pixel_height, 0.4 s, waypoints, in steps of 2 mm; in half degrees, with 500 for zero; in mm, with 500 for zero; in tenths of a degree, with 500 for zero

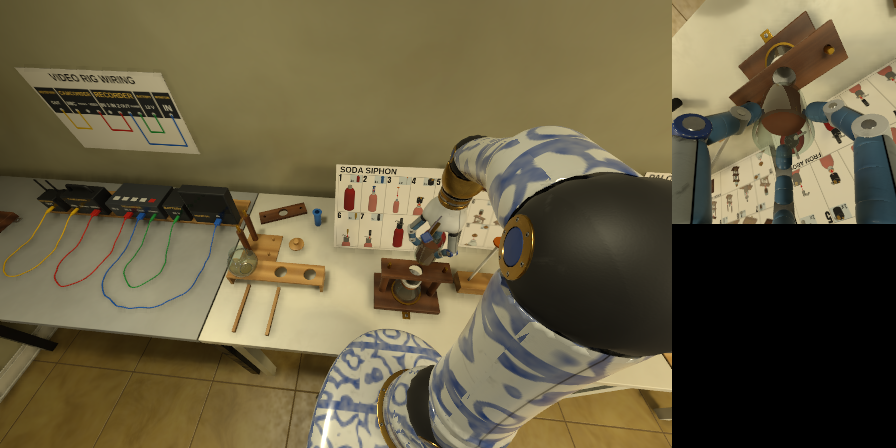R 234 511 362, 0 100 1, -33 -1 94, 49, tips 0 -33 146, 28 16 146, -29 16 146. Base. Camera 1602, 0 77 64, 100 0 0

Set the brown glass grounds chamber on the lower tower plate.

R425248541500500500485t500517494i479488490m522486491 B500500500
